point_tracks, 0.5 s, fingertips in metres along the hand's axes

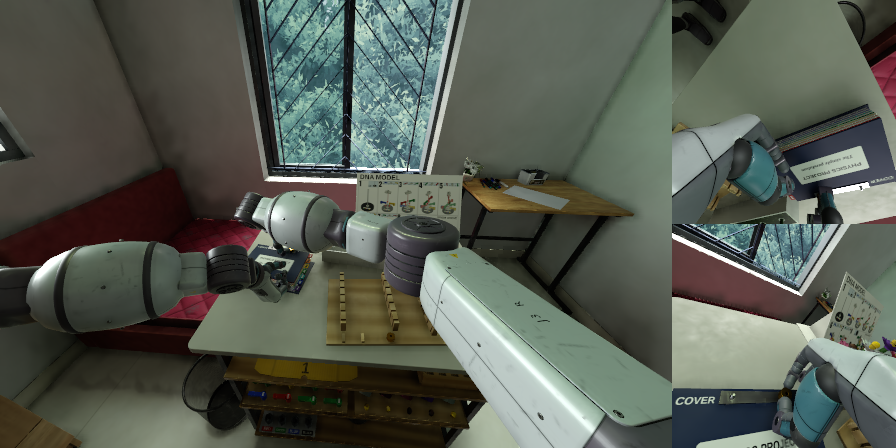R -160 100 820, 0 85 53, 69 -39 61, 6, tips 25 41 133, 26 78 135, 9 56 78. L -168 145 706, 25 -28 93, -19 -95 -24, 0, tips 22 -43 153, 24 -73 155, 9 -54 93. Base. Head 0 32. Camera 573, 0 -85 -53
0: (287.4, 222.5, 0.757)
1: (288.4, 252.0, 0.813)
2: (294.1, 248.7, 0.828)
3 thumb: (0.025, 0.041, 0.133)
4 index: (0.026, 0.078, 0.135)
5 middle: (0.009, 0.056, 0.078)
10: (260.7, 290.4, 0.595)
11: (281.0, 266.2, 0.704)
12: (282.6, 272.0, 0.709)
13 thumb: (0.022, -0.043, 0.153)
14 index: (0.024, -0.073, 0.155)
15 middle: (0.009, -0.054, 0.093)
base: (0.000, 0.000, 0.000)
head: (-0.002, 0.559)

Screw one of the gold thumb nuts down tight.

0: (288.0, 221.9, 0.762)
1: (292.1, 252.2, 0.813)
2: (291.6, 247.3, 0.838)
3 thumb: (0.025, 0.039, 0.133)
5 middle: (0.009, 0.056, 0.080)
10: (261.0, 292.4, 0.599)
11: (280.7, 266.8, 0.707)
12: (282.9, 274.7, 0.714)
14 index: (0.022, -0.088, 0.158)
15 middle: (0.008, -0.054, 0.093)
head: (-0.002, 0.562)
